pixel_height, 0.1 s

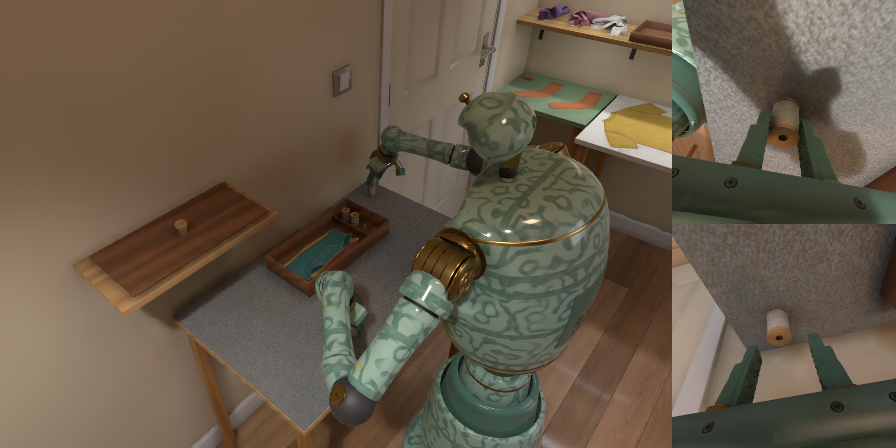R 110 1027 1514, -28 93 25, -67 0 -75, 50. L 20 1072 883, 22 95 22, -74 2 67, 29. Base. Camera 1106, -2 63 78, 100 3 0

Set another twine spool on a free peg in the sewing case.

R373181061501500500500 L353324034500500500495 B500500500
